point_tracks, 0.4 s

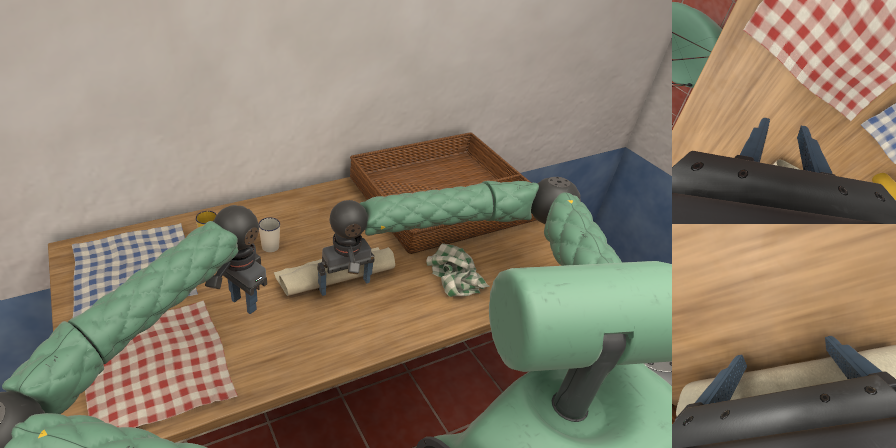R 23 151 1398, -3 78 63, -92 22 -32, 110. L -201 169 1205, -3 78 63, -76 -43 49, 40. Base. Camera 1019, 4 -78 -63
0: (346.1, 247.0, 1.322)
1: (367.3, 276.1, 1.419)
2: (320.1, 289.2, 1.378)
10: (238.5, 260.0, 1.130)
11: (233.6, 293.6, 1.220)
12: (252.1, 307.4, 1.191)
base: (0.000, 0.000, 0.000)

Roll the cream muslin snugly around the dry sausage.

0: (343.7, 243.5, 1.331)
1: (364.9, 272.6, 1.427)
2: (318.0, 285.5, 1.386)
10: (238.6, 260.1, 1.130)
11: (233.6, 293.6, 1.220)
12: (252.2, 307.5, 1.190)
